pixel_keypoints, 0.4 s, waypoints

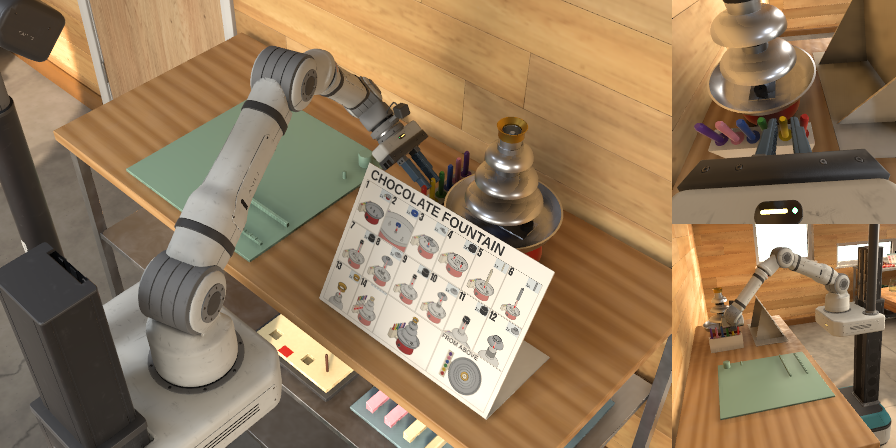R 193 -88 1917, 63 78 -3, -68 52 -52, 19. Base. Camera 1384, -3 -73 -68

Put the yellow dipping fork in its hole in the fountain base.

R551343489599396495576424484 B500500500
